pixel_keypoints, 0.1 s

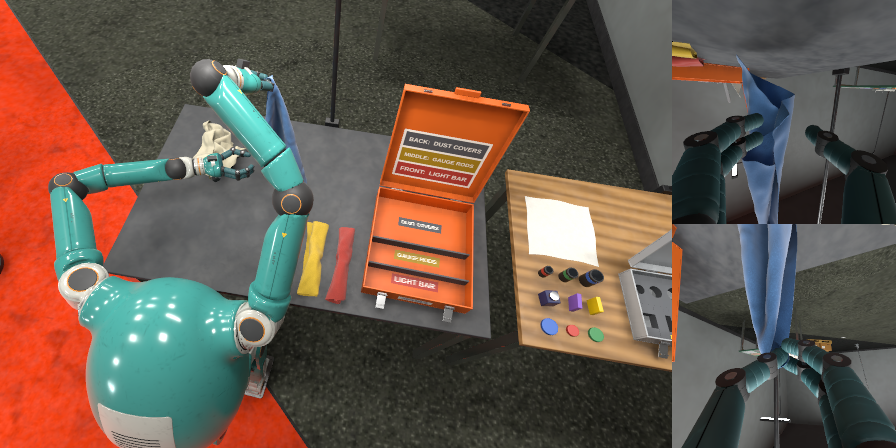R -190 -374 911, 29 -34 90, -91 -39 15, 0, tips 0 -4 145, 12 5 147, -12 5 148. L -309 -218 1215, 95 -15 28, -26 -86 43, 46, tips 0 32 145, 12 -30 146, -12 -31 146. Base. Camera 1124, 5 -46 -89

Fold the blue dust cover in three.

R403285500432291499423285501t500514493i500490495m500486493 L377409504413396499414414503t500497500i500502500m500503500 B500500500
